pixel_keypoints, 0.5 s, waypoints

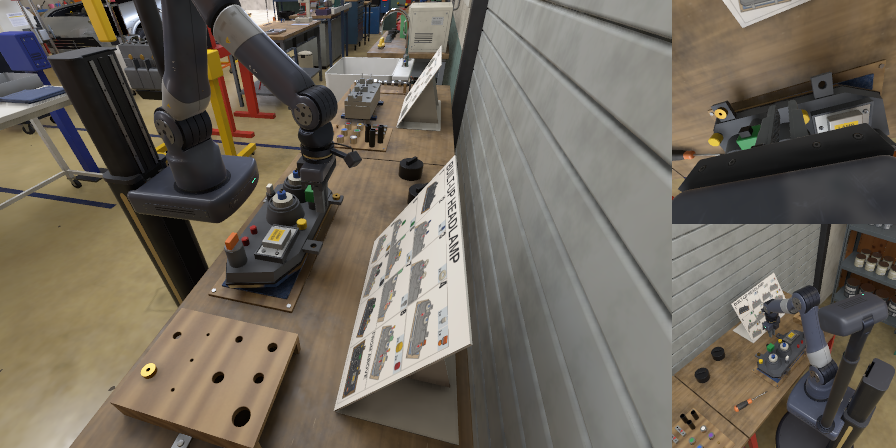R -33 -47 733, 3 77 63, -25 62 -74, 16. Base. Camera 1417, -3 -78 -63

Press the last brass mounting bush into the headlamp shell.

R431444355445509376437528362 B500500500
